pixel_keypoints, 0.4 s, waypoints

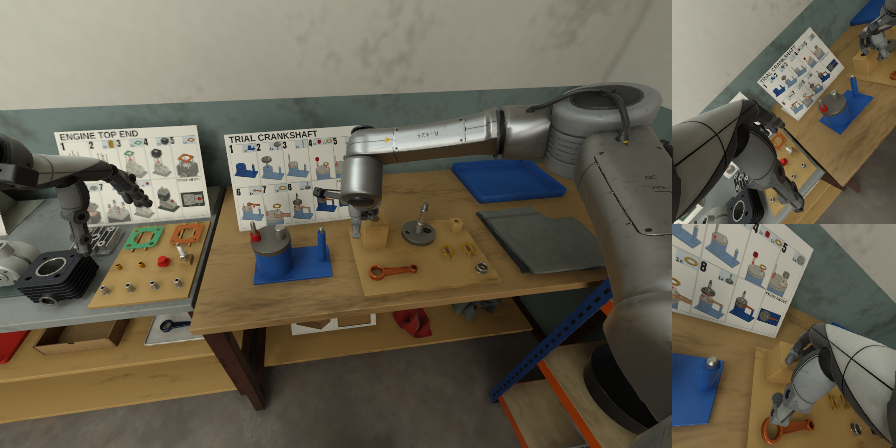R 61 5 735, -1 74 67, 29 -64 71, 31, tips 14 17 125, 17 82 124, 6 47 80, -11 43 71. L -360 -2 464, 0 74 67, -15 66 -74, 104, tips 9 10 133, 25 -112 135, 6 -113 135, -11 -113 131. Base. Camera 631, 0 -75 -66

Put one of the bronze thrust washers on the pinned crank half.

R567453534557515535561500524t500502498i500498498m501500500r500500501 L236399500252537500306463500 B500500500
